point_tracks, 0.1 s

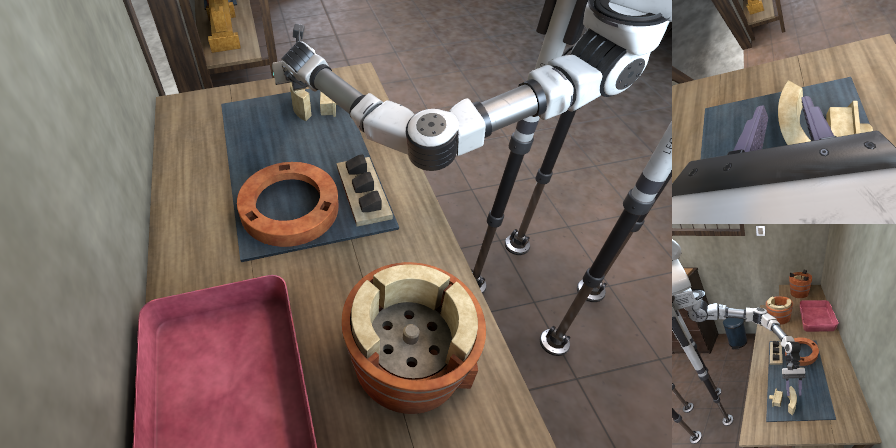R -110 -388 1281, -15 -15 98, 97 -20 11, 46. Base. Camera 834, -5 -65 -76
0: (296.1, 67.9, 1.163)
1: (280.6, 77.3, 1.277)
2: (305.4, 73.1, 1.285)
base: (0.000, 0.000, 0.000)

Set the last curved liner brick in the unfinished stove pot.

0: (297.2, 76.1, 1.183)
1: (282.1, 84.5, 1.297)
2: (306.5, 80.4, 1.304)
